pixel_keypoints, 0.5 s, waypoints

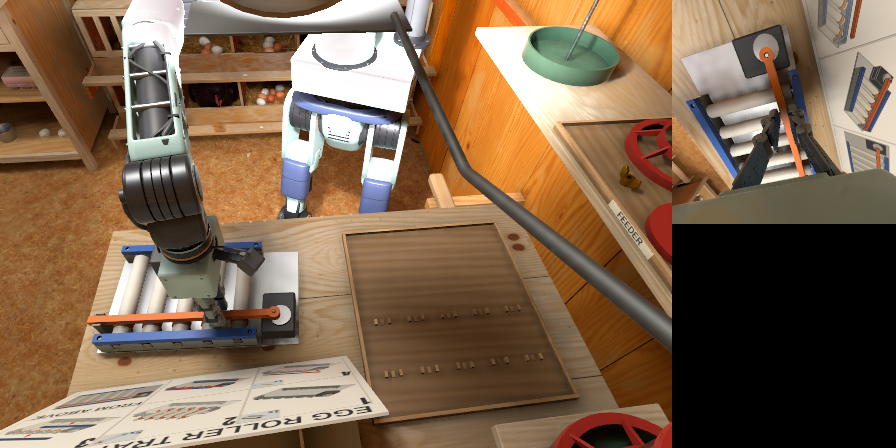R -192 138 644, -4 63 78, 7 78 -62, 17. Base. Camera 662, 4 -62 -78

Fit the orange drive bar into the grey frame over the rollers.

R361555472380601479376636473 B501500500
